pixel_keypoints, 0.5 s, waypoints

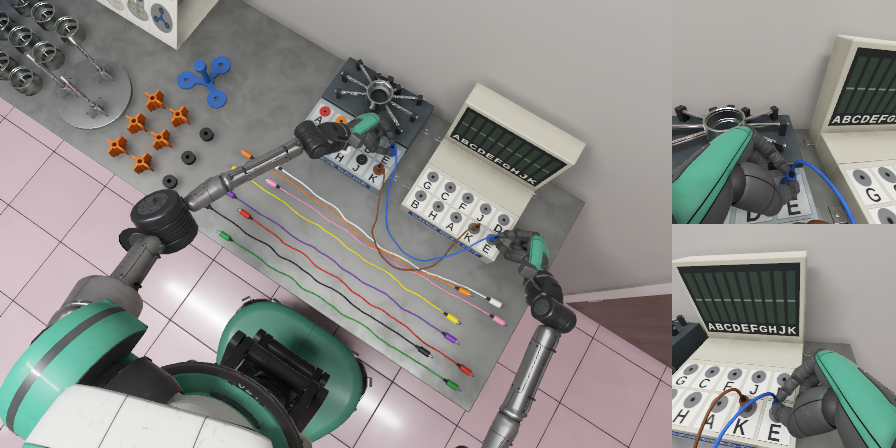R 367 35 986, -47 -23 85, 66 -73 17, 0, tips 15 39 123, 16 56 125, 7 44 68, -10 41 61, -21 40 55. L 125 -183 1047, 63 42 66, -42 89 -16, 2, tips 19 -36 124, 16 -61 126, 7 -45 62, -10 -43 56, -22 -41 51. Base. Camera 1877, 0 -22 -98

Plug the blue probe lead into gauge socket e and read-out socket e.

R709545499659529498666515500t500491501i499508500m499500505r500499506l500500503 L522340499549391499553375500t501504500i499497500m500500500r500500500l501500501 B500500500
